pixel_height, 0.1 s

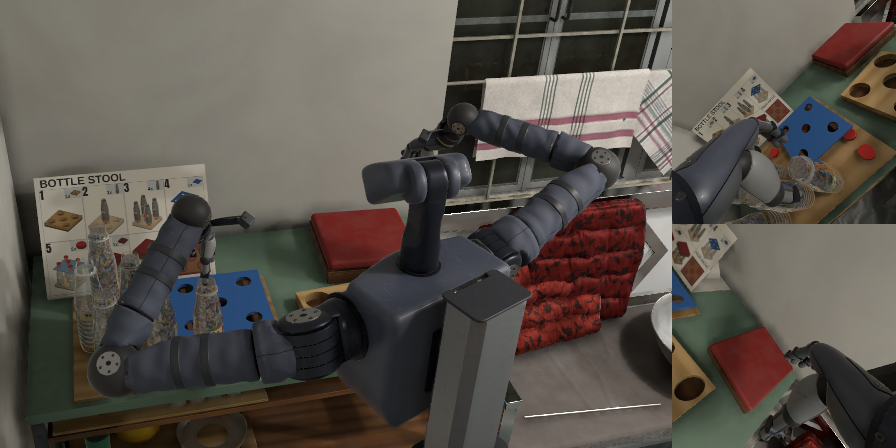R 251 940 1733, 0 100 0, -62 0 79, 96, tips 15 -12 123, 21 106 124, 4 106 125, -13 107 122, -28 104 102. L -222 980 1370, 0 100 0, 9 0 -100, 66, tips 15 -7 124, 24 -87 125, 6 -88 125, -10 -40 66, -21 -39 60. Base. Camera 1255, 3 53 85, 100 -5 0

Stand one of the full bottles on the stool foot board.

R417177315 L205269269500500500499t500499500i500502500m500502500r500500500l500500500 B500500500
